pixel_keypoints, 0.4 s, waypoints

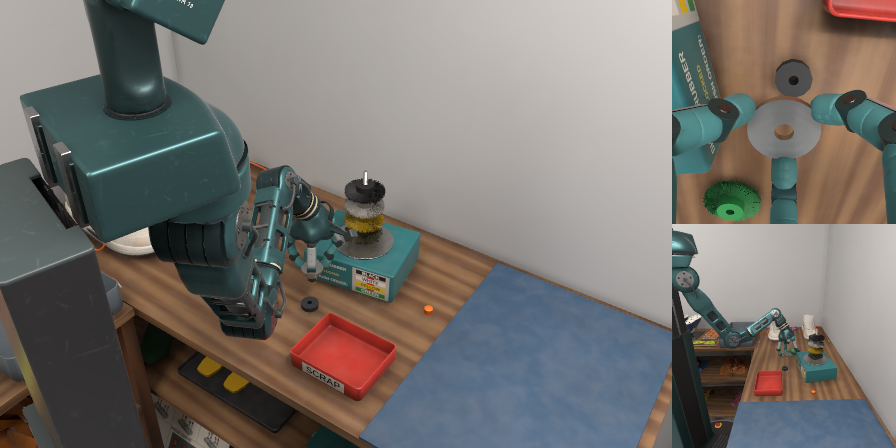R -50 91 1457, 0 80 60, -87 29 -40, 42, tips 0 -30 152, 24 14 153, -26 15 153. Base. Camera 1839, 0 -80 -60

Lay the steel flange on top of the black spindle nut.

R472541528482599524463611529t500504499i493496497m507496498 B500500500
